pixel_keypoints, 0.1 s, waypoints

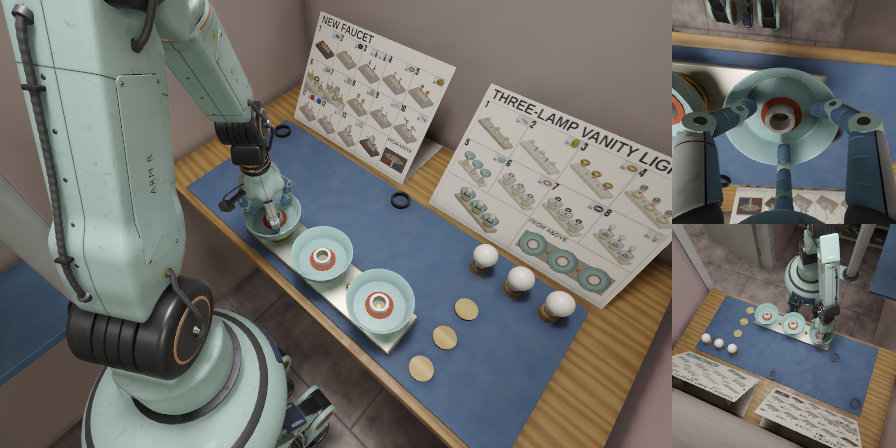R -148 -27 801, 4 57 82, -37 -75 54, 68, tips 0 -43 147, 35 20 146, -37 21 147. Base. Camera 743, -4 -57 -82

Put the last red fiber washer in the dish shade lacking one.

R423427498440505497429458501t500499500i502501500m500500500
